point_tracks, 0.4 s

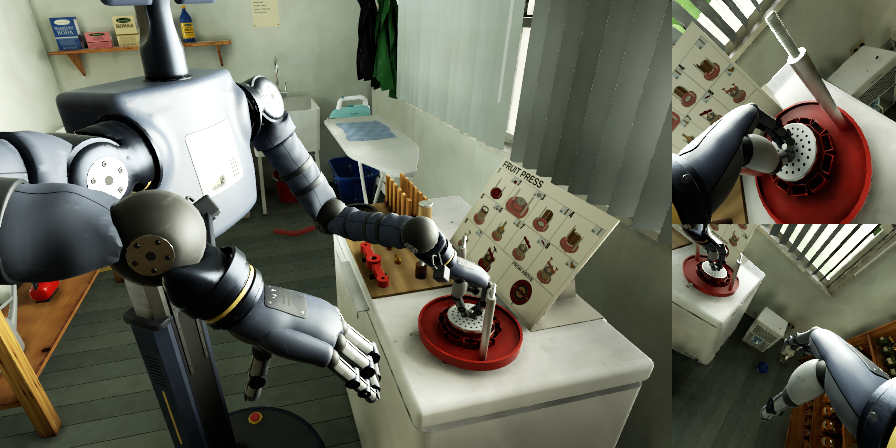R -28 165 426, 4 89 46, 99 -11 12, 96, tips 15 -12 123, 21 106 124, 4 106 125, -13 107 122, -28 104 102. L 290 189 879, 10 88 47, -99 10 3, 3, tips 16 -36 124, 24 -53 125, 6 -56 126, -10 -43 56, -22 -42 51. Base. Camera 667, -5 -89 -46
0: (298.7, 287.2, 0.370)
1: (252.1, 389.2, 0.419)
2: (362.5, 372.0, 0.432)
3: (0.015, -0.012, 0.123)
4: (0.021, 0.106, 0.124)
5: (0.004, 0.106, 0.125)
6: (-0.013, 0.107, 0.122)
7: (-0.028, 0.104, 0.102)
10: (472.1, 264.2, 0.823)
11: (463.7, 310.8, 0.879)
12: (474.6, 309.8, 0.878)
13: (0.016, -0.036, 0.124)
14: (0.024, -0.053, 0.125)
15: (0.006, -0.056, 0.126)
16: (-0.010, -0.043, 0.056)
17: (-0.022, -0.042, 0.051)
base: (0.000, 0.000, 0.000)

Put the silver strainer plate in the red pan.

0: (298.0, 287.1, 0.370)
1: (251.6, 389.1, 0.419)
2: (362.0, 371.9, 0.432)
10: (467.0, 271.9, 0.828)
11: (462.8, 316.9, 0.886)
12: (472.1, 315.7, 0.885)
13: (0.016, -0.054, 0.117)
14: (0.022, -0.046, 0.122)
15: (0.005, -0.045, 0.120)
17: (-0.021, -0.042, 0.051)
